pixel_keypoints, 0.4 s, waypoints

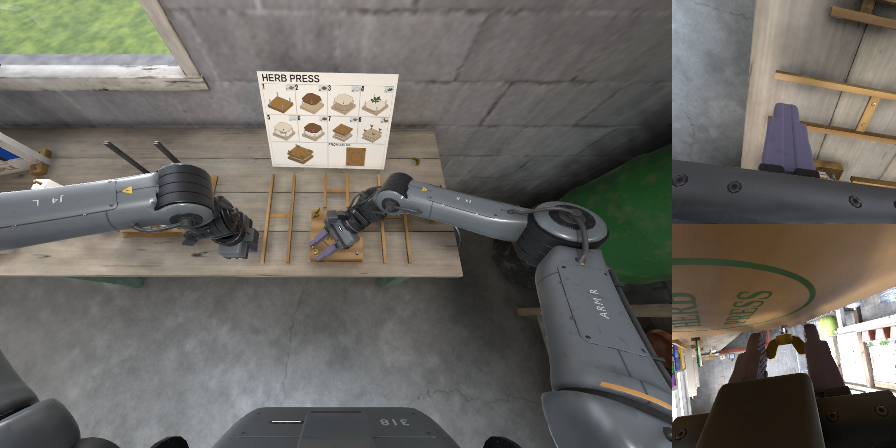R -52 75 664, -71 59 39, 50 81 -32, 37. L -229 65 615, 0 37 93, 0 -93 37, 0. Base. Head 0 69. Camera 728, 0 -37 -93

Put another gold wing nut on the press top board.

R511502508476522511487554502 L396512500 B500500500 E499500
